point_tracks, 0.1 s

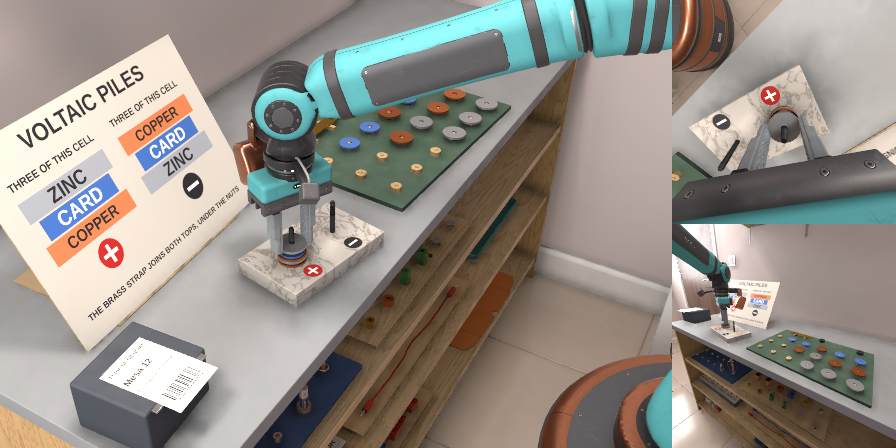R -64 21 1172, -1 81 59, -83 32 -45, 40. Camera 775, 1 -81 -59
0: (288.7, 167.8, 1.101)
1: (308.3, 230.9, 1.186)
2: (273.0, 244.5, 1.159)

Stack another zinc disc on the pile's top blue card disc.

0: (287.8, 171.8, 1.106)
1: (296.3, 239.0, 1.181)
2: (284.4, 243.6, 1.172)
